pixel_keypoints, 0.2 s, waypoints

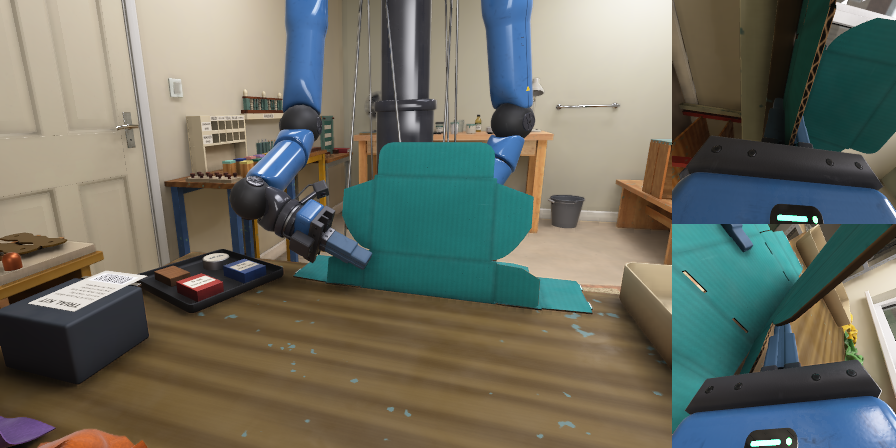R 43 57 680, 86 46 -20, 19 -67 -72, 0. L 204 86 771, -31 25 -92, -2 -97 -25, 6. Base. Camera 288, -2 -97 -26

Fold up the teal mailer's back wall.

R459504489518562492522547488 L610538500606560501606574499 B500500500
